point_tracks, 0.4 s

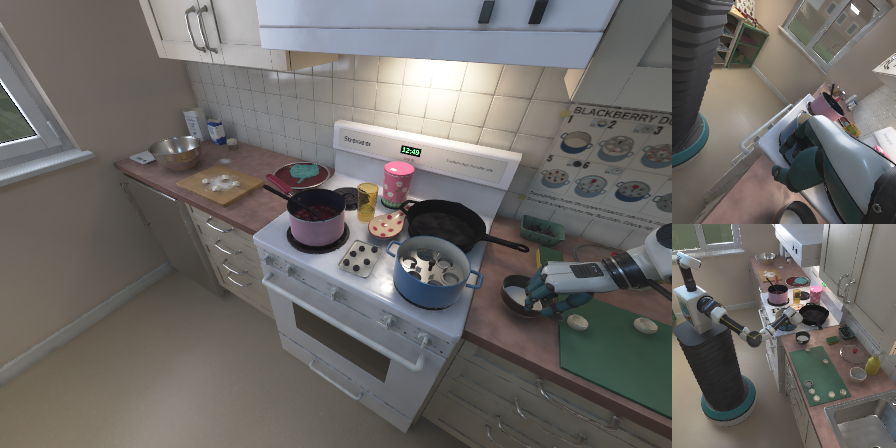R 434 181 561, -17 75 64, -95 -30 10, 10, tips 15 29 124, 15 64 126, 6 44 74, -10 41 66, -22 39 59. Base. Head 2 38. Camera 1564, 0 -79 -62
0: (580.7, 272.6, 0.484)
1: (544.6, 309.9, 0.559)
2: (530.4, 305.4, 0.562)
3: (0.015, 0.029, 0.124)
4: (0.015, 0.064, 0.126)
5: (0.006, 0.044, 0.074)
6: (-0.010, 0.041, 0.066)
7: (-0.022, 0.039, 0.059)
base: (0.000, 0.000, 0.000)
head: (0.035, 0.664)

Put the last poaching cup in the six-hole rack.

0: (580.4, 272.6, 0.483)
1: (544.3, 309.8, 0.559)
2: (530.2, 305.3, 0.562)
5: (0.006, 0.044, 0.073)
7: (-0.021, 0.039, 0.059)
base: (-0.019, -0.045, -0.002)
